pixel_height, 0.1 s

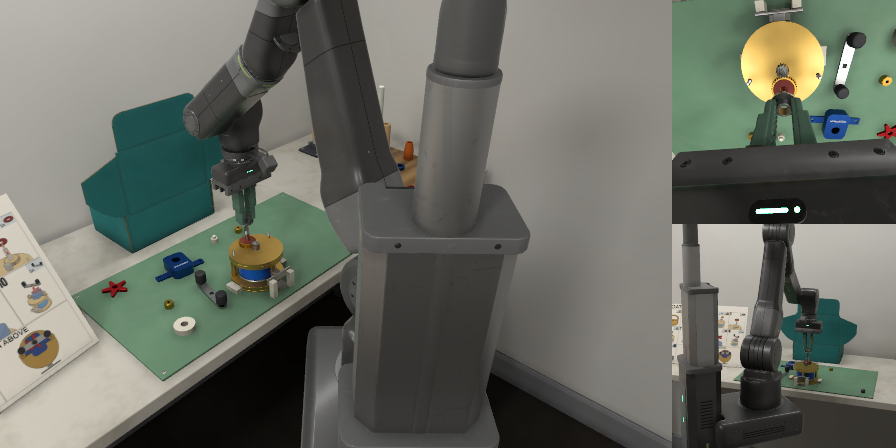R -174 562 936, 0 100 0, -65 0 -76, 15. Base. Camera 703, 1 53 85, 100 -2 0

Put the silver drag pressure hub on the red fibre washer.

R244215137500500500492 B500500500
